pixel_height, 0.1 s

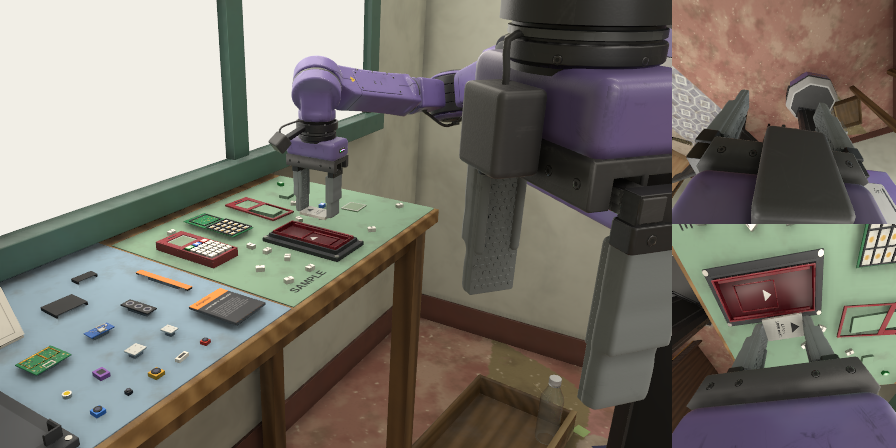R -30 379 1026, 0 100 1, -86 -1 50, 51. L 103 156 270, 0 100 0, -29 0 96, 94. Base. Camera 432, 0 37 93, 100 -1 0

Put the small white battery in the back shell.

R319219042499504500495 L542314275500500500500 B500500500
